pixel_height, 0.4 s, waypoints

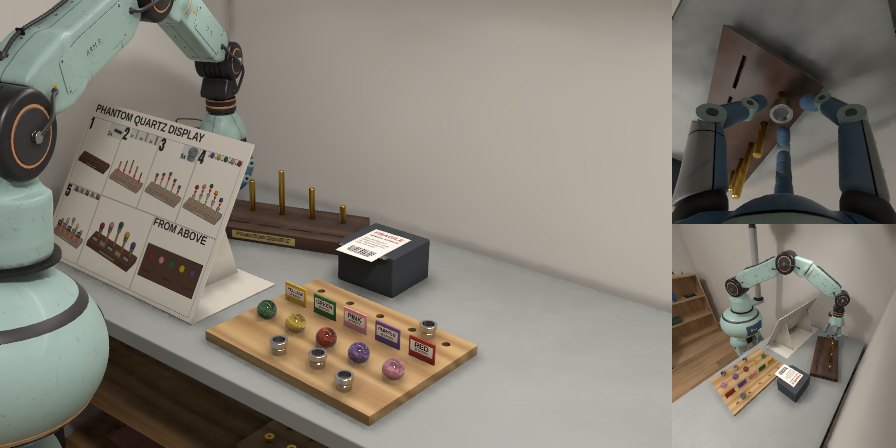R -221 607 1684, 0 100 0, 33 0 94, 43, tips 0 -30 146, 26 14 146, -26 14 147. Base. Camera 683, 0 38 92, 100 -1 0

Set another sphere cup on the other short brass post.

R224166112t500500500i501501500m499500500
